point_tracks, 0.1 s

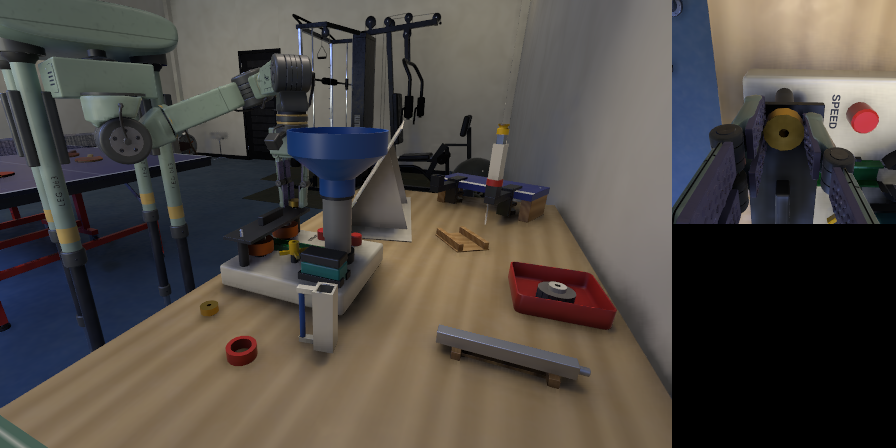R -89 -57 724, -1 94 34, 92 14 -37, 26. Base. Camera 313, 0 -94 -34
0: (292.1, 140.0, 0.683)
1: (284.9, 195.6, 0.732)
2: (303.4, 198.0, 0.715)
base: (0.000, 0.000, 0.000)

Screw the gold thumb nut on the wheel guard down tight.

0: (291.8, 140.1, 0.683)
1: (289.2, 195.2, 0.736)
2: (298.7, 198.7, 0.711)
